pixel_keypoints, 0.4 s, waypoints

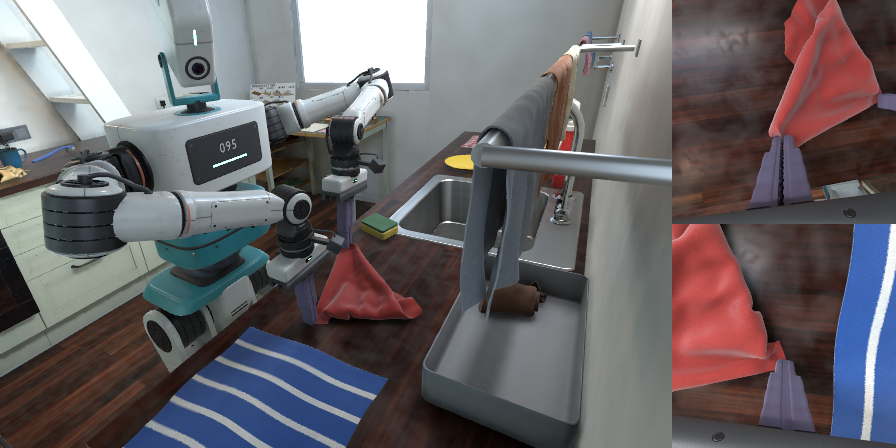R -53 191 802, 11 87 49, -57 45 -68, 0. L 22 42 927, 1 93 35, -51 31 -81, 2. Base. Camera 1444, -6 -90 -44

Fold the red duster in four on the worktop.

R465567500476633500470642500 L508438495506513496510511490 B500500500
